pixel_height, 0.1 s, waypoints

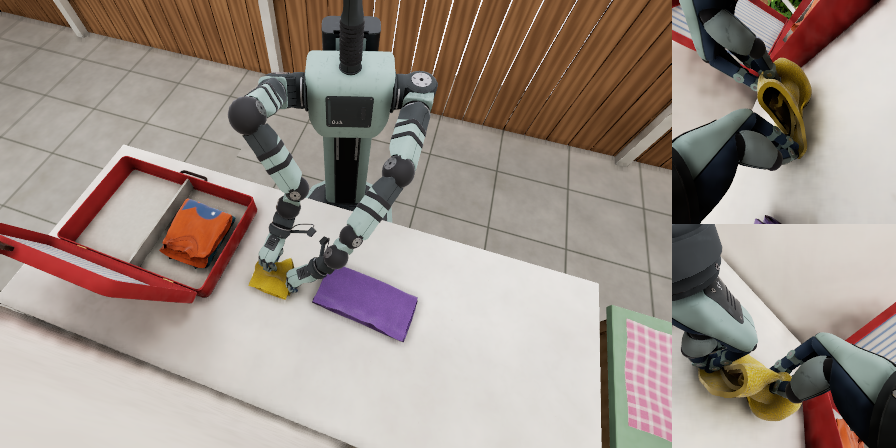R -193 999 400, -12 96 -24, -47 -26 -84, 3, tips 5 24 104, 18 37 104, 5 42 107, -11 39 103. L -133 1063 375, -21 98 -6, 94 22 27, 0, tips 12 -33 104, 18 -39 104, 4 -40 105, -11 -40 102. Base. Camera 1082, 0 87 48, 100 0 0

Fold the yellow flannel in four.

R272267083500501500497t509523492i498489495m499490495r502497499 L294283015500499500501t503480491i498511494m501505498r500502500 B500499500
